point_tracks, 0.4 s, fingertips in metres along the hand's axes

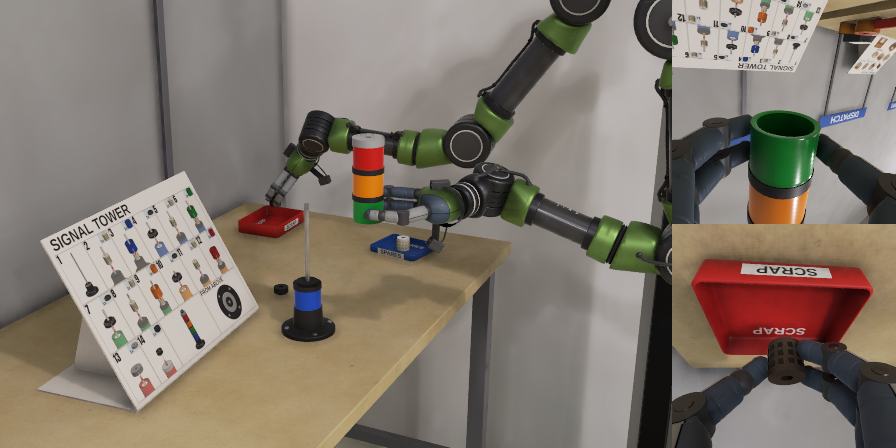R -143 -67 2259, -55 72 42, -28 32 -91, 20, tips 0 -19 145, 12 18 147, -12 18 146. L 55 -25 1527, -99 5 -14, 15 32 -94, 43, tips 0 29 144, 12 -30 146, -12 -30 146. Base. Camera 744, -1 -95 -32
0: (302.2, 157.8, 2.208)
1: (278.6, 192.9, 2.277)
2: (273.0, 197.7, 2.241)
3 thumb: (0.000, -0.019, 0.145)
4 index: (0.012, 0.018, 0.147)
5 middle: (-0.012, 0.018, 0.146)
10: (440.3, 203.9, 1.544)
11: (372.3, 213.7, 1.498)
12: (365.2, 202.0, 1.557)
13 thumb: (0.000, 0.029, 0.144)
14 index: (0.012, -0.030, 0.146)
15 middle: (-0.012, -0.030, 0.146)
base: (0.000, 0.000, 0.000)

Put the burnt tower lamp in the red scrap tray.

0: (297.5, 176.8, 2.229)
1: (273.1, 212.0, 2.291)
2: (269.6, 215.2, 2.268)
3 thumb: (0.000, -0.011, 0.143)
4 index: (0.012, 0.012, 0.145)
5 middle: (-0.012, 0.013, 0.145)
10: (440.1, 203.8, 1.544)
11: (371.1, 212.1, 1.505)
12: (365.8, 203.2, 1.550)
13 thumb: (0.000, 0.005, 0.136)
14 index: (0.012, -0.008, 0.139)
15 middle: (-0.012, -0.008, 0.139)
